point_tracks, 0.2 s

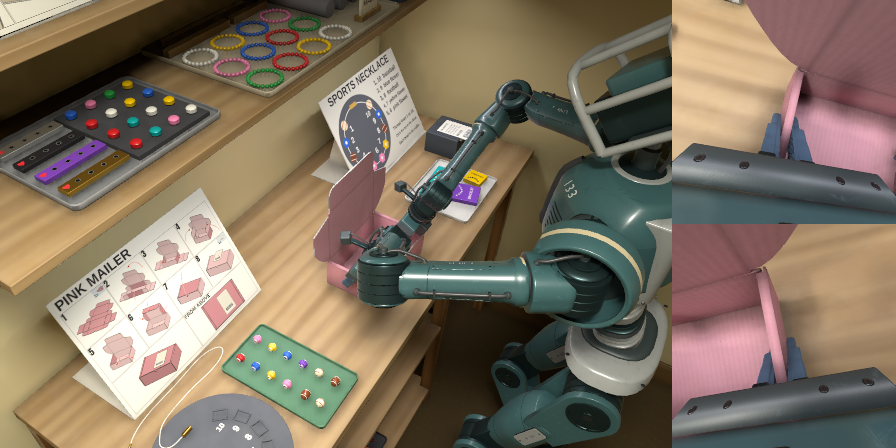R 162 33 1588, -40 49 78, 54 -56 63, 9. L 34 136 1432, -44 46 77, 52 -57 64, 10. Base. Camera 1098, 0 -75 -66
0: (417.4, 213.0, 1.495)
1: (392.3, 238.4, 1.579)
2: (397.5, 232.2, 1.597)
10: (372.7, 258.2, 1.340)
11: (351.8, 274.6, 1.442)
12: (345.6, 282.5, 1.423)
base: (0.000, 0.000, 0.000)

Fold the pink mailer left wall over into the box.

0: (418.8, 215.8, 1.498)
1: (392.8, 240.4, 1.581)
2: (397.5, 234.5, 1.599)
10: (371.2, 266.7, 1.359)
11: (350.5, 283.4, 1.459)
12: (344.8, 290.8, 1.441)
